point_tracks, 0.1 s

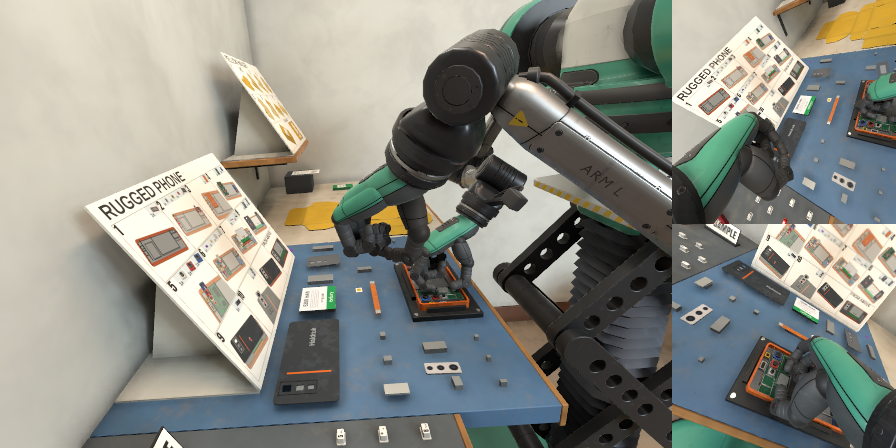R 187 121 635, 7 98 17, -100 6 7, 11, tips 18 28 107, 17 65 108, 7 43 71, -10 40 61, -22 41 55. L 62 45 412, 18 88 43, 75 16 -65, 0, tips 18 -39 106, 19 -51 107, 7 -44 68, -9 -41 61, -21 -40 55. Base. Camera 349, -8 -94 -32
0: (439.6, 224.6, 0.615)
1: (450.0, 290.9, 0.634)
2: (432.3, 291.8, 0.636)
3: (0.018, 0.028, 0.107)
4: (0.017, 0.065, 0.108)
5: (0.007, 0.043, 0.071)
6: (-0.010, 0.040, 0.061)
7: (-0.022, 0.041, 0.055)
10: (375.4, 162.3, 0.360)
11: (396.9, 264.9, 0.405)
12: (382.1, 260.8, 0.418)
13: (0.018, -0.039, 0.106)
14: (0.019, -0.051, 0.107)
15: (0.007, -0.044, 0.068)
16: (-0.009, -0.041, 0.061)
17: (-0.021, -0.040, 0.055)
base: (0.000, 0.000, 0.000)

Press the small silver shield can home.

0: (439.6, 223.6, 0.614)
1: (449.7, 290.1, 0.634)
2: (432.6, 290.9, 0.636)
3: (0.017, 0.029, 0.107)
5: (0.007, 0.043, 0.073)
6: (-0.010, 0.040, 0.063)
7: (-0.021, 0.039, 0.058)
10: (375.3, 162.4, 0.360)
11: (396.8, 264.9, 0.405)
12: (382.0, 260.8, 0.418)
13: (0.018, -0.041, 0.105)
14: (0.019, -0.049, 0.107)
15: (0.006, -0.044, 0.069)
16: (-0.010, -0.041, 0.061)
